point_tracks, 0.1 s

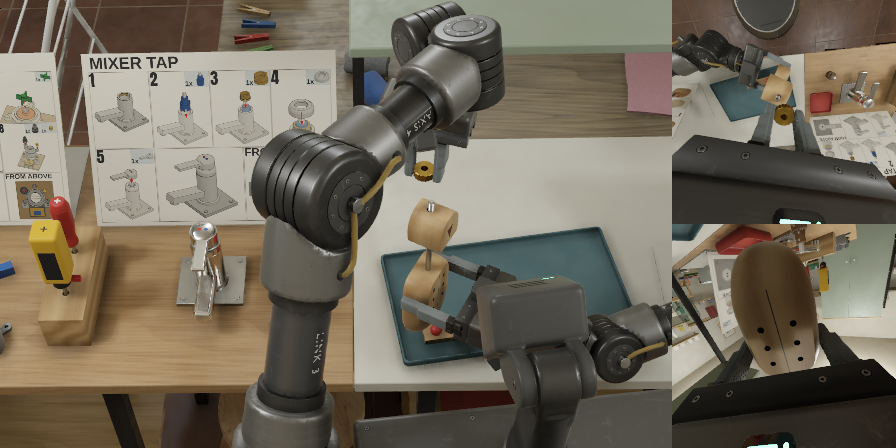R 128 83 1551, -87 -35 34, -49 67 -56, 84. L 113 -71 1365, 2 65 76, -94 -24 23, 26. Base. Camera 1409, -3 -65 -76
0: (499.8, 312.5, 1.510)
1: (438.9, 256.1, 1.580)
2: (406.9, 306.3, 1.522)
10: (427.9, 97.0, 1.274)
11: (406.2, 162.8, 1.370)
12: (441.2, 171.0, 1.360)
base: (0.000, 0.000, 0.000)

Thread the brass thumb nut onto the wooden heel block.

0: (499.2, 312.1, 1.510)
1: (436.8, 258.1, 1.578)
2: (407.8, 303.4, 1.525)
10: (437.7, 97.4, 1.278)
11: (425.7, 165.5, 1.371)
12: (440.8, 169.0, 1.366)
